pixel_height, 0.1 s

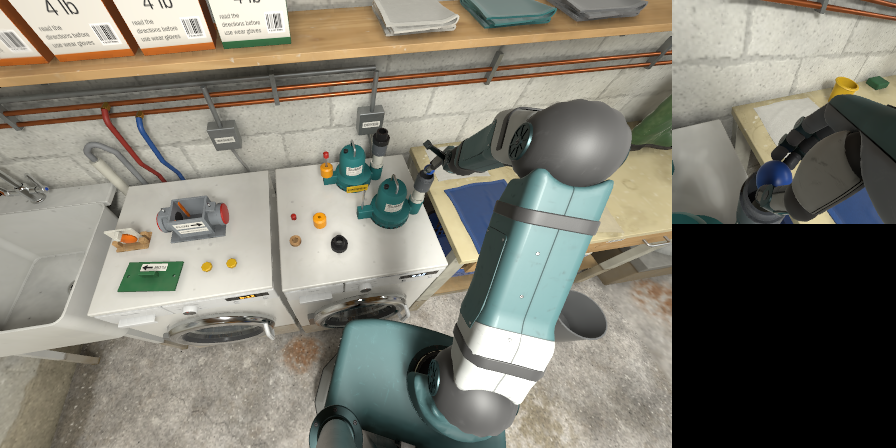R 314 636 621, -32 90 30, 69 0 72, 28, tips 15 25 124, 21 67 125, 4 69 126. Base. Head 15 58. Camera 879, 0 85 53, 100 0 0

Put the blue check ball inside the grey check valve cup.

R430166242500500500485t500507498i500497499m500496499 B500500500 E499500
